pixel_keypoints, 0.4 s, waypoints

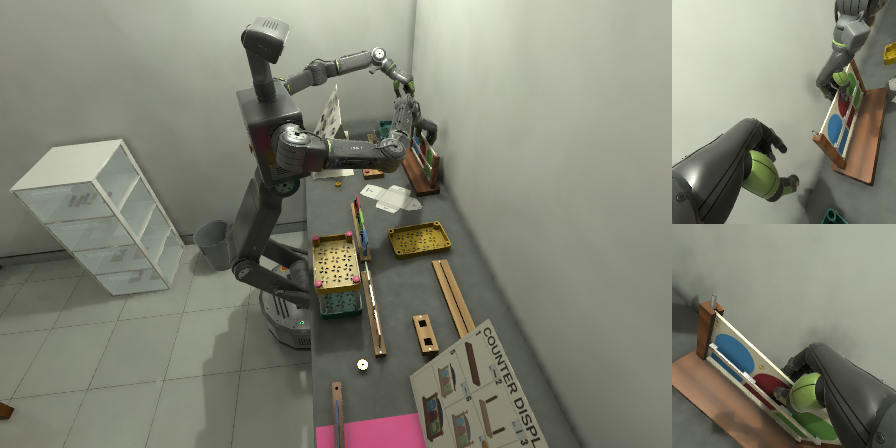R 377 -348 1432, 10 70 71, 95 -28 14, 0, tips 15 39 124, 21 54 125, 4 52 125, -12 50 121, -28 50 109. L 323 -575 1536, 30 78 55, -78 -14 62, 22, tips 15 -21 125, 15 -73 125, 6 -44 74, -10 -40 66, -21 -39 60. Base. Camera 925, -8 -72 -69

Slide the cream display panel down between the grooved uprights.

R589340501583379500589377501t500498500i500502500m500502500r500503500l500502500 L564272500566313497572312503t500501500i500500500m500500500r500500499l500500499
